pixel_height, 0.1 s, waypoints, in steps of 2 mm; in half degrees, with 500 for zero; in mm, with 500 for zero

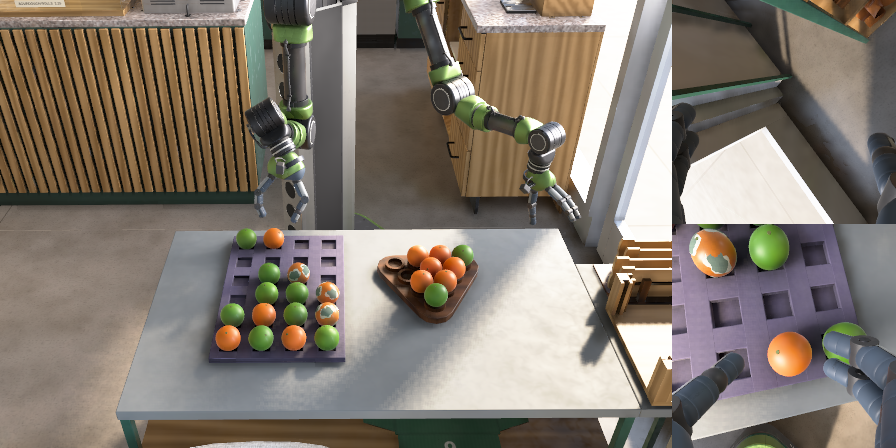R -148 919 1310, -18 85 -49, -98 -15 11, 61, tips 0 -40 146, 12 38 147, -12 38 147. L 599 1077 1506, 35 82 -44, -51 57 65, 126, tips 0 75 145, 12 -74 147, -12 -74 147. Camera 1781, -1 59 81, 100 1 0

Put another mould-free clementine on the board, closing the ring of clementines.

R277213431500501500501t500500500i500501500m500501500 L552217352500500501500
